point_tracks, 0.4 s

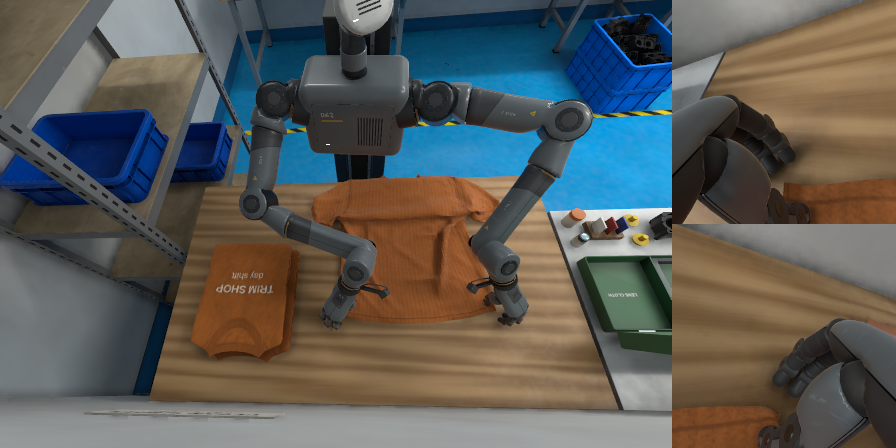R 22 274 918, 11 44 89, -68 69 -26, 38, tips 17 20 123, 26 74 125, 6 74 125, -15 74 121. L 470 254 891, 3 43 90, -65 -67 35, 38, tips 17 -19 124, 26 -73 125, 6 -74 125, -15 -74 121. Base. Camera 957, -8 -48 -87
0: (338.4, 306.0, 0.811)
1: (348.6, 306.3, 0.925)
2: (335.8, 321.0, 0.910)
3: (0.017, 0.020, 0.123)
4: (0.026, 0.074, 0.125)
5: (0.006, 0.074, 0.125)
6: (-0.015, 0.074, 0.121)
10: (515.6, 301.3, 0.783)
11: (487.0, 301.9, 0.901)
12: (503.4, 317.1, 0.881)
13: (0.017, -0.019, 0.124)
14: (0.026, -0.073, 0.125)
15: (0.006, -0.074, 0.125)
16: (-0.015, -0.074, 0.121)
base: (0.000, 0.000, 0.000)

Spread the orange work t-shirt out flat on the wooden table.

0: (338.3, 306.0, 0.814)
1: (348.7, 306.6, 0.929)
2: (336.0, 321.2, 0.914)
4: (0.026, 0.073, 0.125)
5: (0.006, 0.073, 0.125)
6: (-0.015, 0.073, 0.121)
10: (515.2, 301.7, 0.785)
11: (486.7, 302.2, 0.904)
12: (503.2, 317.5, 0.883)
14: (0.026, -0.074, 0.125)
15: (0.006, -0.073, 0.125)
